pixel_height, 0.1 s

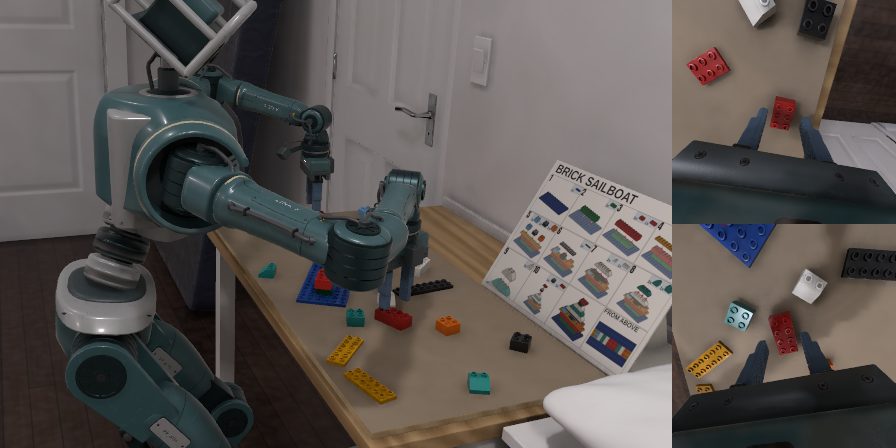R 137 588 1292, 0 100 1, 71 -1 71, 46. L -25 589 1833, 1 100 1, -27 0 96, 46. Base. Camera 650, 2 33 94, 100 -5 0

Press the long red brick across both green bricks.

R394297062500500500500 L312202061
